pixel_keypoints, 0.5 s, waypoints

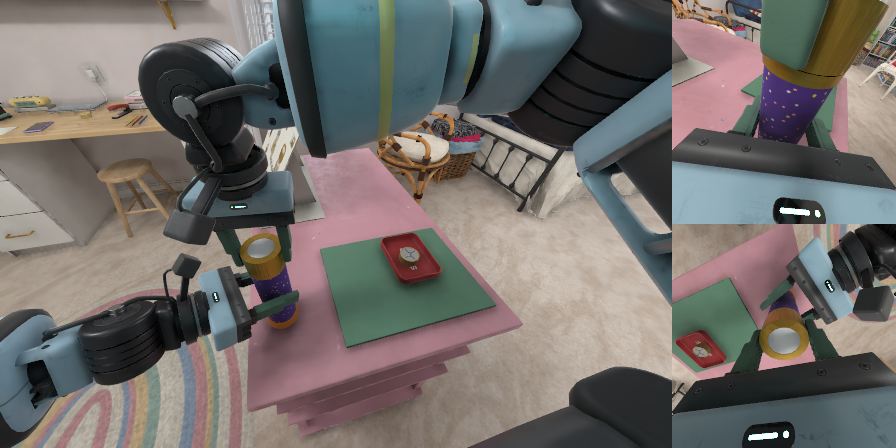R -106 44 327, 0 74 67, -99 8 -9, 57. L -93 106 397, 80 -18 57, 56 56 -61, 54. Base. Head -15 42. Camera 436, 0 -74 -67

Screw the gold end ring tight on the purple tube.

R403439501449546484405542518 L371629498455608507439568492 B500500500
